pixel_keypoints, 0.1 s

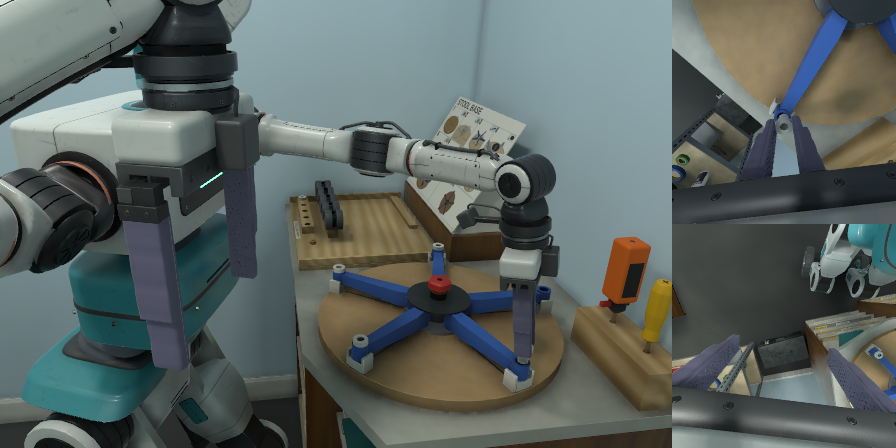R -105 66 427, 0 92 39, 22 -38 90, 128. L 289 181 769, 12 94 33, 46 -35 82, 24. Base. Camera 1350, 0 -92 -39

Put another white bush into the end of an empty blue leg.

R362411500 L685570499686670486684680512 B500500500
